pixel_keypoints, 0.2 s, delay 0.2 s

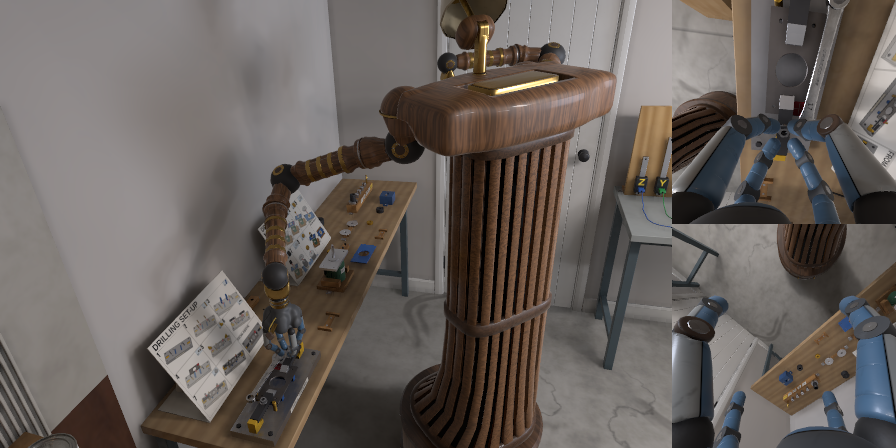R 477 -402 2131, 9 88 46, -94 -8 33, 195, tips 0 -110 179, 109 0 179, 0 109 179, -109 0 179. L -159 405 1608, 8 88 46, -84 31 -45, 23, tips 0 21 179, 21 0 179, 0 -21 179, -22 0 179. Base. Camera 1195, -8 -88 -46

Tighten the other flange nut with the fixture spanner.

R609318500 L447638508448688504456677510t500500500i500500500m500500500r500500500 B500500500
